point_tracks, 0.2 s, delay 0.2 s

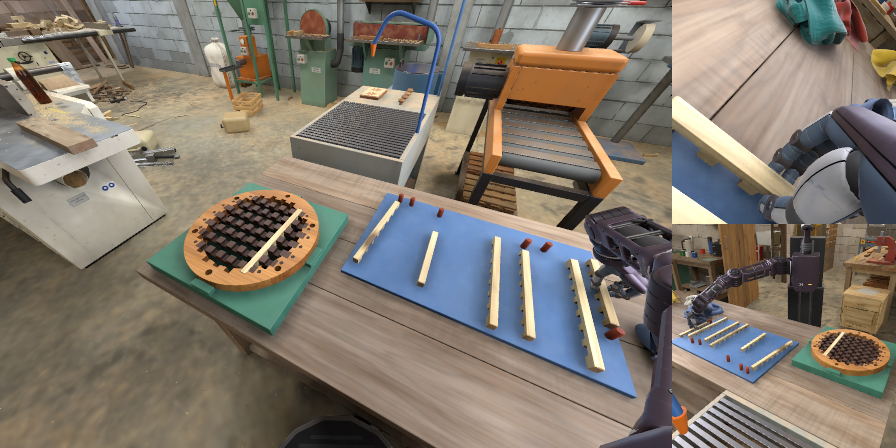R 635 154 563, 1 71 70, 87 34 -35, 12, tips 12 27 104, 20 51 106, 5 52 105, -9 34 54, -18 33 48. Base. Camera 536, 0 -71 -70
0: (648.6, 256.7, 0.479)
1: (593.5, 284.7, 0.569)
2: (610.4, 290.4, 0.558)
3: (0.012, 0.027, 0.104)
4: (0.020, 0.051, 0.106)
5: (0.005, 0.052, 0.105)
6: (-0.009, 0.034, 0.054)
7: (-0.018, 0.033, 0.048)
base: (0.000, 0.000, 0.000)

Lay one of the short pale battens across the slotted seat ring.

0: (652.2, 254.4, 0.474)
1: (599.1, 284.0, 0.562)
2: (609.9, 287.7, 0.555)
3: (0.013, 0.037, 0.101)
4: (0.019, 0.045, 0.104)
5: (0.005, 0.047, 0.103)
6: (-0.009, 0.034, 0.051)
7: (-0.017, 0.034, 0.047)
